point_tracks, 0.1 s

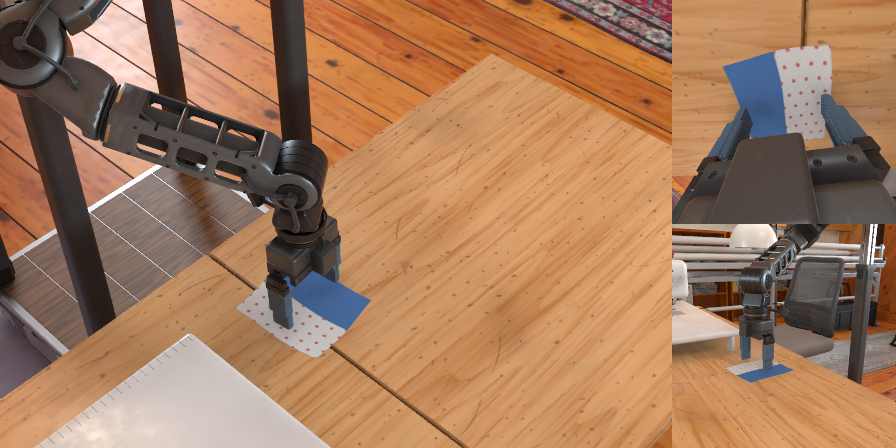R -41 98 1552, 4 71 71, -60 58 -55, 94. Camera 1193, -4 -71 -71
0: (300.7, 232.8, 1.467)
1: (330.4, 268.6, 1.583)
2: (280.0, 319.3, 1.521)

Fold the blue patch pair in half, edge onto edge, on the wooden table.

0: (301.8, 238.3, 1.475)
1: (331.4, 273.5, 1.591)
2: (281.3, 324.2, 1.528)
